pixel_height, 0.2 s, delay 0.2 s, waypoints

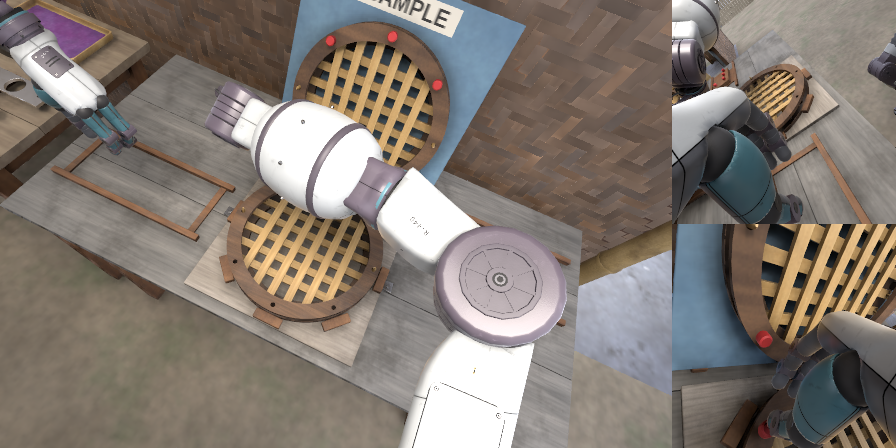R -8 636 481, 0 100 1, 89 -1 45, 24, tips 22 36 153, 34 81 154, 9 81 154. L -365 528 436, 3 100 0, -89 2 45, 42, tips 21 -26 153, 29 -89 154, 6 -89 155. Base. Camera 729, 12 87 47, 99 -13 0

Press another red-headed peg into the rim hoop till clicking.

R293174072500500500502t499498501i500500500m500501500 L102136202500500500501t500500500i500501500m500500500 B500500500
